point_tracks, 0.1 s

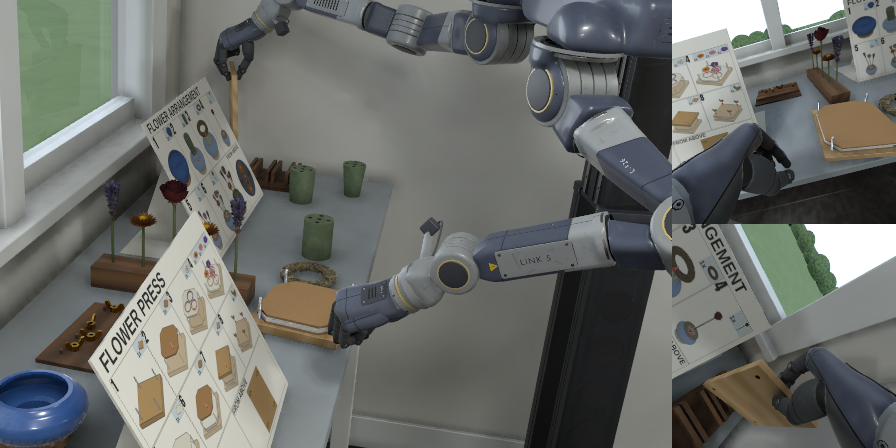R -242 -352 2110, -17 77 61, -97 -3 -22, 6, tips 16 35 124, 22 56 125, 9 56 125, -10 42 56, -22 42 51. L 23 170 1363, -15 69 70, 99 14 7, 0, tips 14 -38 125, 16 -55 126, 6 -43 74, -10 -40 66, -22 -39 60. Base. Camera 730, 9 -93 -37
0: (236.8, 26.5, 2.037)
1: (237.2, 73.3, 2.113)
2: (226.1, 72.6, 2.107)
3: (0.016, 0.035, 0.124)
4: (0.022, 0.056, 0.125)
5: (0.009, 0.056, 0.125)
6: (-0.010, 0.042, 0.056)
7: (-0.022, 0.042, 0.051)
10: (364.2, 283.9, 1.278)
11: (357.0, 336.1, 1.363)
12: (343.9, 334.3, 1.362)
13: (0.014, -0.038, 0.125)
14: (0.016, -0.055, 0.126)
15: (0.006, -0.043, 0.074)
16: (-0.010, -0.040, 0.066)
17: (-0.022, -0.039, 0.060)
base: (0.000, 0.000, 0.000)

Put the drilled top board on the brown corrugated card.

0: (249.9, 17.4, 2.029)
1: (244.6, 64.3, 2.103)
2: (236.3, 63.7, 2.096)
3: (0.018, 0.064, 0.110)
4: (0.020, 0.042, 0.119)
5: (0.006, 0.042, 0.117)
6: (-0.011, 0.044, 0.055)
7: (-0.021, 0.041, 0.052)
10: (364.1, 284.1, 1.278)
11: (356.8, 336.3, 1.363)
12: (343.8, 334.5, 1.362)
13: (0.015, -0.038, 0.125)
14: (0.015, -0.055, 0.126)
17: (-0.021, -0.039, 0.060)
